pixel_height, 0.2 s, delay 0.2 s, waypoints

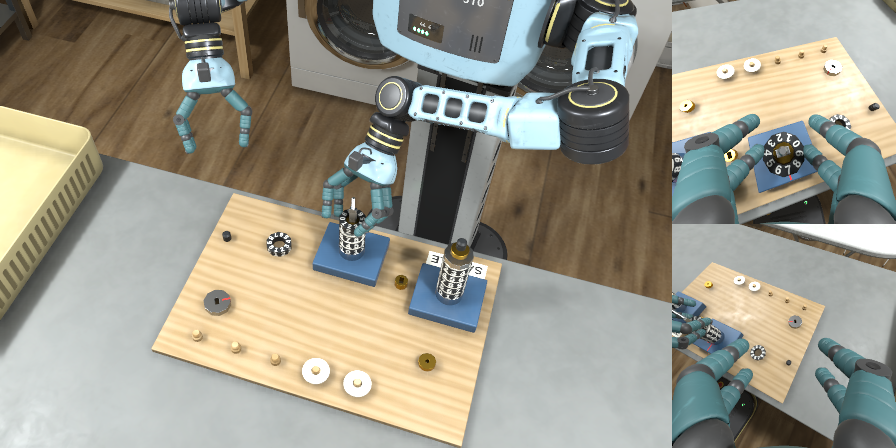R -195 862 802, 10 76 -65, -99 0 -15, 71, tips 19 -44 131, 19 44 131, -19 44 131, -19 -44 131. L 24 967 719, -39 75 -53, -81 0 59, 50, tips 19 33 131, 19 -33 131, -19 -29 130, -19 29 130. Camera 1111, 0 81 59, 100 0 0

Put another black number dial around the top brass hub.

R216140249500500500501t500500500i500500500m500500500r500500500 L348219142500500500501t500500500i500500500m500506499r500494499
